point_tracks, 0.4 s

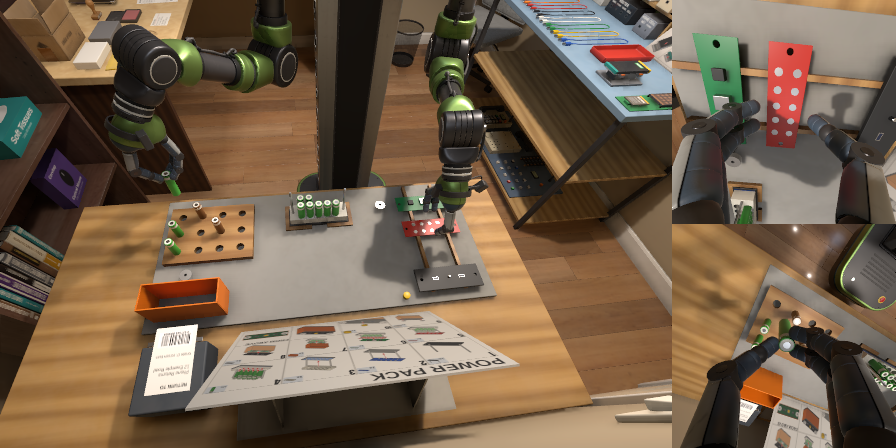R -368 -107 650, -4 56 83, 76 -52 39, 9, tips 0 -13 146, 12 14 147, -12 12 147. L 250 -14 766, -4 53 85, 12 85 -52, 52, tips 0 35 146, 12 -34 147, -12 -34 147. Base. Camera 688, 3 -55 -84
0: (134.9, 127.0, 0.551)
1: (156.4, 176.1, 0.644)
2: (169.7, 169.8, 0.656)
3: (0.000, -0.013, 0.146)
4: (0.012, 0.014, 0.147)
5: (-0.012, 0.012, 0.147)
10: (451.4, 187.9, 0.664)
11: (438.1, 229.9, 0.747)
12: (429.9, 205.9, 0.785)
13: (0.000, 0.035, 0.146)
14: (0.012, -0.034, 0.147)
15: (-0.012, -0.034, 0.147)
base: (0.000, 0.000, 0.000)

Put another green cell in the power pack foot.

0: (199.6, 114.0, 0.559)
1: (213.4, 165.9, 0.649)
2: (221.6, 161.6, 0.658)
3: (0.000, -0.007, 0.144)
4: (0.012, 0.009, 0.145)
5: (-0.012, 0.007, 0.145)
10: (451.7, 187.7, 0.665)
11: (438.3, 229.6, 0.748)
12: (430.1, 205.8, 0.785)
13: (0.000, 0.036, 0.146)
14: (0.012, -0.035, 0.147)
15: (-0.012, -0.035, 0.147)
